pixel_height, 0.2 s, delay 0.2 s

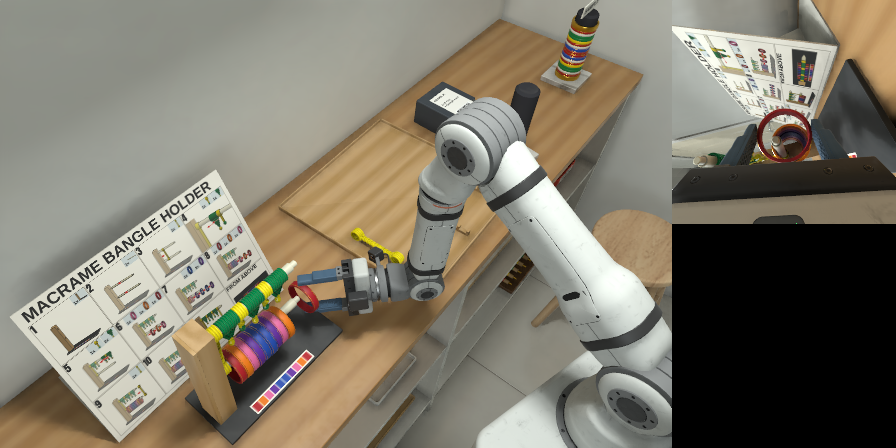R -57 911 605, -99 10 -9, 12 99 -13, 68. Base. Camera 1015, 0 76 65, 100 0 0

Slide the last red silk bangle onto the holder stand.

R293306103499500500490 B500500500
